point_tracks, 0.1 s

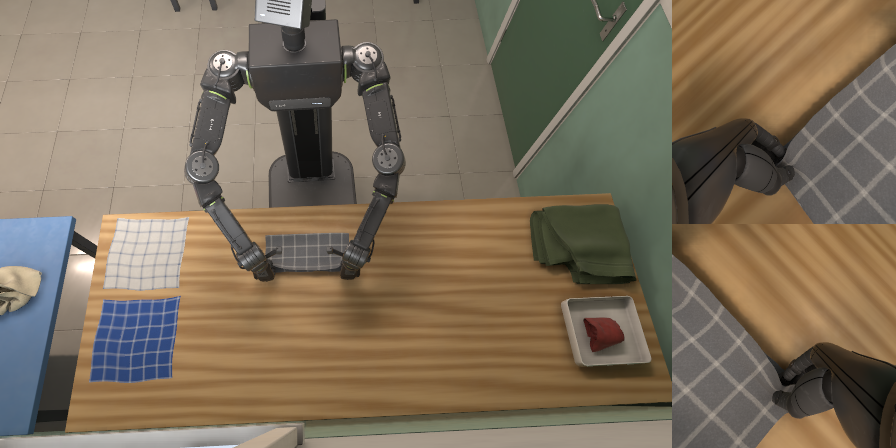R -223 139 1474, 2 -28 96, 14 95 27, 0, tips 13 37 103, 18 48 105, 3 47 104, -10 42 102, -23 44 92. L 27 134 1477, -8 -27 96, 8 -96 -27, 0, tips 13 -39 102, 18 -47 105, 3 -46 104, -11 -42 102, -23 -43 92. Base. Camera 2217, 0 -38 -92
0: (263.8, 277.3, 1.359)
1: (269.6, 260.7, 1.472)
2: (270.6, 266.1, 1.477)
3: (0.013, 0.037, 0.103)
4: (0.018, 0.048, 0.105)
5: (0.003, 0.047, 0.104)
6: (-0.010, 0.042, 0.102)
7: (-0.023, 0.044, 0.092)
10: (346.5, 275.7, 1.362)
11: (343.2, 259.3, 1.475)
12: (342.7, 264.8, 1.480)
13: (0.013, -0.039, 0.102)
14: (0.018, -0.047, 0.105)
15: (0.003, -0.046, 0.104)
16: (-0.011, -0.042, 0.102)
17: (-0.023, -0.043, 0.092)
base: (0.000, 0.000, 0.000)

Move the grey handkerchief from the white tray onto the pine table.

0: (263.6, 275.7, 1.357)
1: (269.7, 261.8, 1.473)
2: (270.7, 267.4, 1.477)
3: (0.014, 0.039, 0.102)
4: (0.018, 0.044, 0.104)
5: (0.004, 0.047, 0.104)
6: (-0.010, 0.046, 0.102)
7: (-0.023, 0.048, 0.092)
10: (346.3, 273.7, 1.360)
11: (343.1, 260.1, 1.475)
12: (342.7, 265.7, 1.479)
13: (0.014, -0.039, 0.102)
14: (0.017, -0.045, 0.104)
15: (0.003, -0.047, 0.104)
16: (-0.011, -0.046, 0.102)
17: (-0.023, -0.047, 0.092)
